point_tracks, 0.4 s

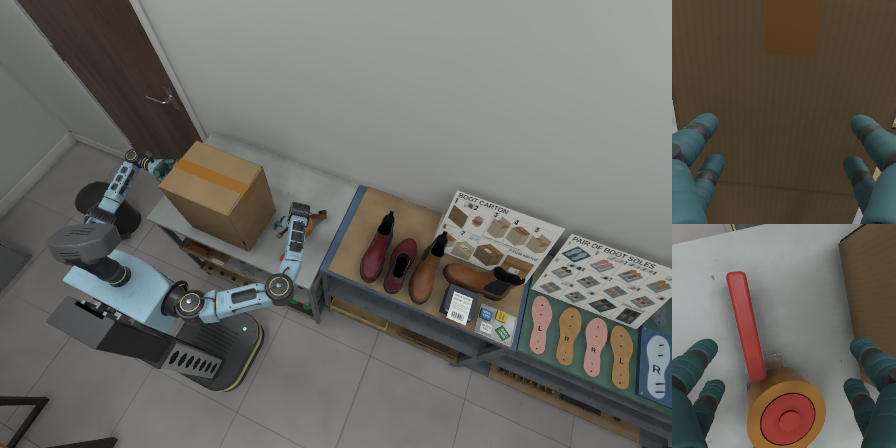R -206 44 1504, -32 41 86, -73 -69 6, 100, tips 19 -58 131, 19 58 131, -19 58 131, -19 -58 131. L -680 -207 1512, 91 36 -19, -41 77 -49, 100, tips 18 58 131, 19 -58 131, -19 -58 131, -19 58 131. Base. Camera 1482, 0 -45 -89
0: (292.8, 221.8, 1.401)
1: (296.9, 242.9, 1.501)
2: (276.7, 223.6, 1.508)
3: (0.019, -0.058, 0.131)
4: (0.019, 0.058, 0.131)
5: (-0.019, 0.058, 0.131)
6: (-0.019, -0.058, 0.131)
10: (153.8, 165.5, 1.535)
11: (167.7, 184.9, 1.483)
12: (185.2, 165.2, 1.541)
13: (0.018, 0.058, 0.131)
14: (0.019, -0.058, 0.131)
15: (-0.019, -0.058, 0.131)
16: (-0.019, 0.058, 0.131)
base: (0.000, 0.000, 0.000)

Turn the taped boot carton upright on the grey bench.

0: (299.6, 220.7, 1.400)
1: (285.8, 238.8, 1.488)
2: (274.9, 212.6, 1.469)
10: (153.8, 165.6, 1.535)
11: (167.7, 185.0, 1.483)
12: (185.2, 165.2, 1.541)
